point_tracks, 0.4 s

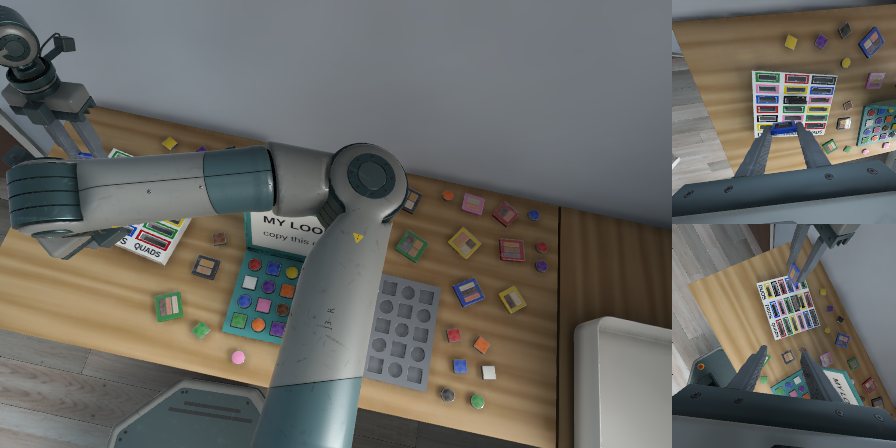R -339 3 718, -17 11 98, 75 -63 20, 62. L -487 -132 881, 2 57 82, 98 13 -12, 45. Camera 978, 7 -37 -93
0: (96.9, 214.9, 0.600)
1: (101.5, 241.1, 0.710)
2: (144.7, 208.7, 0.726)
10: (55.0, 108.1, 0.783)
11: (102.8, 157.6, 0.878)
12: (72.3, 153.7, 0.885)

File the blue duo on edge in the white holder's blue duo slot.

0: (106.9, 204.9, 0.605)
1: (107.7, 231.4, 0.714)
2: (159.3, 215.1, 0.730)
10: (63.6, 123.0, 0.821)
11: (105.2, 162.5, 0.928)
12: (79.3, 153.1, 0.934)
